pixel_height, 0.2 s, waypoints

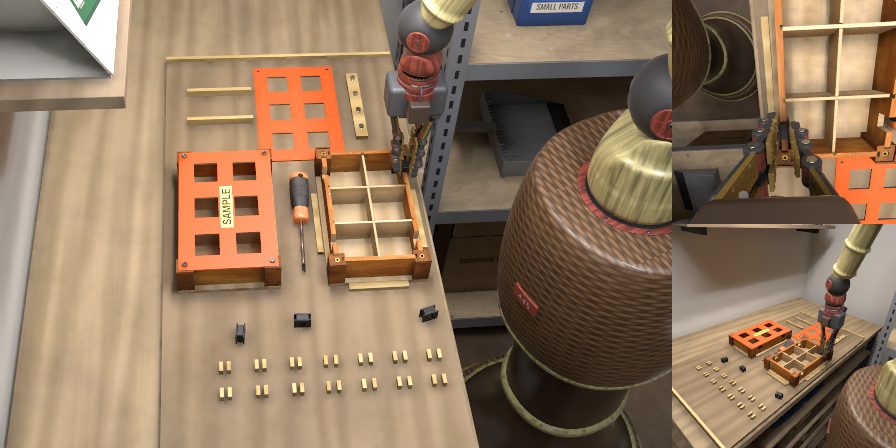R 178 1125 1125, 0 100 0, -99 0 -10, 12. Base. Camera 1208, 4 75 66, 100 -5 0

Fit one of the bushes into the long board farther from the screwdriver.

R405159083500500500488 B500500500
